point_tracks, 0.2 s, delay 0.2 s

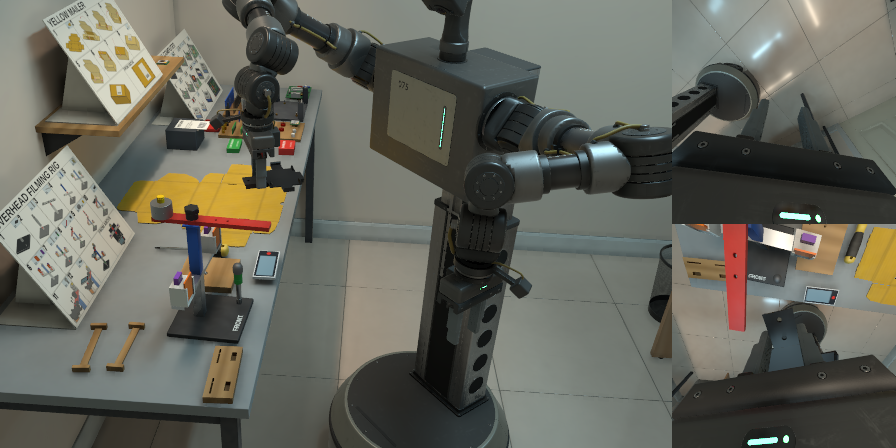R -169 -100 1482, -4 86 50, -30 -49 82, 35. L 223 186 1179, -4 86 50, -79 29 -55, 42. Base. Camera 1002, 4 -86 -50
0: (256.8, 126.2, 1.421)
1: (260.7, 183.0, 1.459)
2: (255.5, 172.0, 1.504)
10: (472.4, 272.7, 1.118)
11: (450.4, 336.2, 1.162)
12: (474.6, 323.0, 1.196)
base: (0.000, 0.000, 0.000)

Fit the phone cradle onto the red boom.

0: (242.3, 141.9, 1.393)
1: (243.4, 198.5, 1.434)
2: (245.3, 188.6, 1.473)
10: (471.2, 273.0, 1.118)
11: (449.4, 336.6, 1.162)
12: (473.7, 323.3, 1.196)
base: (0.000, 0.000, -0.001)
